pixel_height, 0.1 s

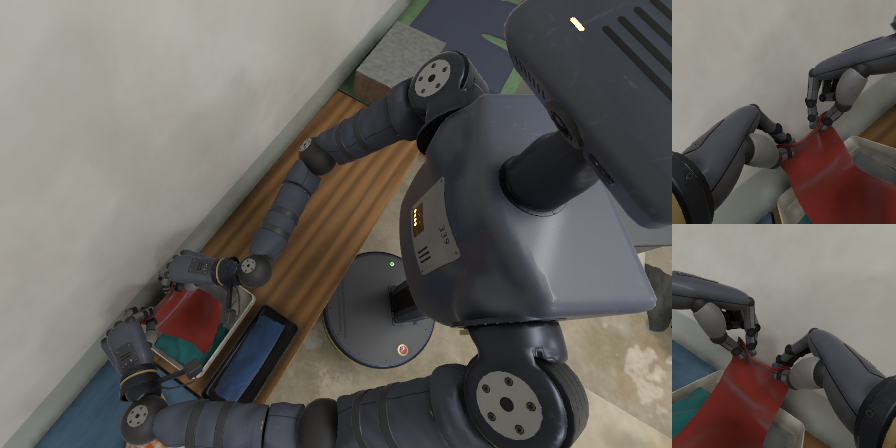R -336 724 130, -64 76 -16, -77 -59 24, 0, tips 16 39 126, 25 50 125, 9 51 127, -10 43 56, -22 41 51. L -374 722 67, -23 79 57, 50 60 -63, 0, tips 16 -36 125, 24 -49 125, 8 -49 126, -10 -43 56, -22 -42 51. Base. Camera 876, 6 92 38, 100 -7 0

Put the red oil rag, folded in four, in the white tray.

R170285147501500499500t502526489i495490496m496486492r499500500l501499501 L147313149499500500500t502473489i496512495m497511493r500500500l500500500 B500500500
